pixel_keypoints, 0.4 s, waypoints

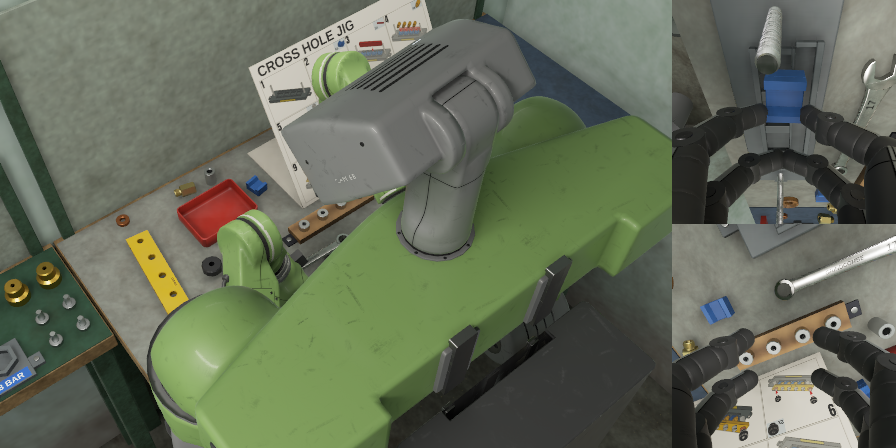R 7 -75 1414, -1 61 79, -96 21 -17, 43, tips 18 -29 147, 18 30 147, -18 30 147, -18 -30 147. L -58 130 1334, 26 41 87, -60 -64 48, 20, tips 18 18 146, 18 -19 146, -18 -5 141, -18 5 141. Base. Camera 1210, 1 -61 -79

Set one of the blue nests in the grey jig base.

R504368499521431500485442499i500500500m500500500r500500500 L446582499465611496473626501t500476488i500534482m500518490r500482490 B501501500
